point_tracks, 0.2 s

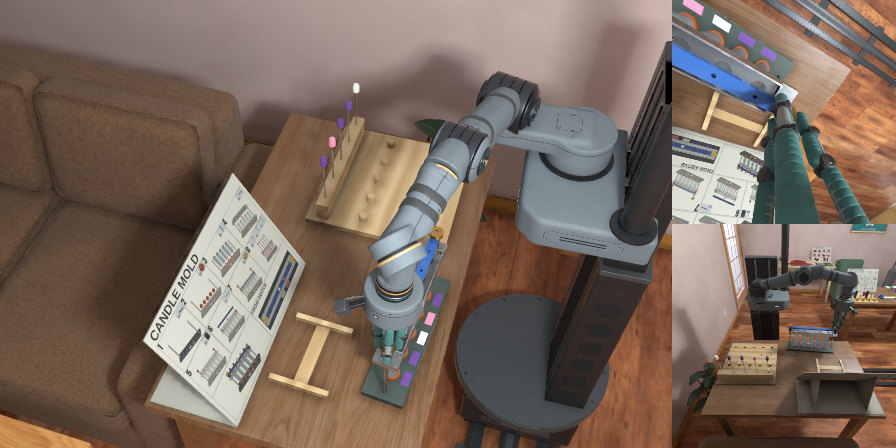R 97 229 1483, 0 63 78, 79 47 -38, 28. Base. Camera 1498, -1 -62 -78
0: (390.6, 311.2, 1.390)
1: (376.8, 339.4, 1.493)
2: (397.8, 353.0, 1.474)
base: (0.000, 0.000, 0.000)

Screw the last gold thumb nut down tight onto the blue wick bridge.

0: (390.3, 311.1, 1.390)
1: (380.1, 339.5, 1.492)
2: (394.4, 352.8, 1.474)
